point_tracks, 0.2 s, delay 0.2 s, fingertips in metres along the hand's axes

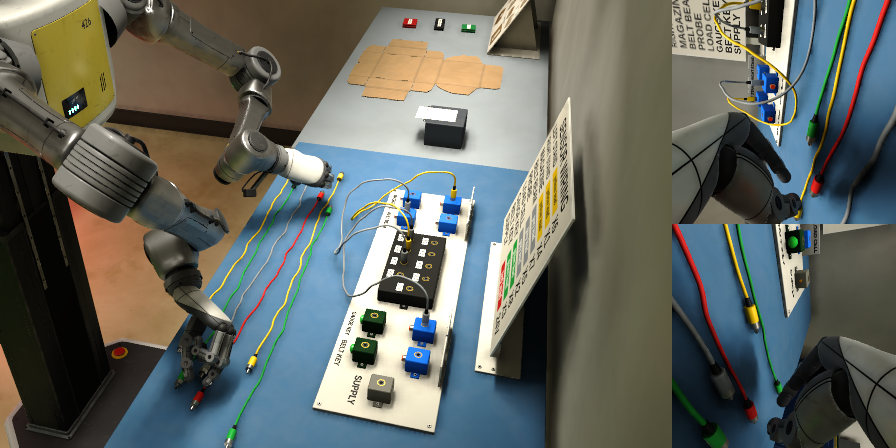R -228 255 1169, -22 95 -22, 96 17 -23, 6, tips 16 35 134, 17 66 135, 7 47 80, -11 44 71. L -42 -97 1675, 22 13 97, -96 -17 24, 5, tips 16 -35 134, 17 -66 135, 7 -47 80, -11 -44 71. Base. Camera 926, 1 -82 -57
0: (216.6, 305.5, 1.196)
1: (191.1, 374.1, 1.172)
2: (205.1, 377.4, 1.166)
3 thumb: (0.016, 0.035, 0.134)
4 index: (0.017, 0.066, 0.135)
5 middle: (0.007, 0.047, 0.080)
6 ring: (-0.011, 0.044, 0.071)
10: (304.1, 172.7, 1.559)
11: (312.3, 181.7, 1.678)
12: (322.4, 183.3, 1.672)
13 thumb: (0.016, -0.035, 0.134)
14 index: (0.017, -0.066, 0.135)
15 middle: (0.007, -0.047, 0.080)
16 ring: (-0.011, -0.044, 0.071)
base: (0.000, 0.000, 0.000)

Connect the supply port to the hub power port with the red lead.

0: (221.8, 320.0, 1.233)
1: (192.0, 384.7, 1.188)
2: (206.8, 388.4, 1.182)
3 thumb: (0.016, 0.033, 0.135)
4 index: (0.016, 0.068, 0.135)
5 middle: (0.007, 0.047, 0.081)
6 ring: (-0.011, 0.043, 0.072)
10: (301.7, 192.7, 1.574)
11: (311.3, 191.2, 1.693)
12: (322.2, 193.1, 1.687)
13 thumb: (0.016, -0.033, 0.134)
14 index: (0.017, -0.068, 0.135)
15 middle: (0.007, -0.047, 0.081)
16 ring: (-0.011, -0.043, 0.071)
base: (0.000, 0.000, -0.001)
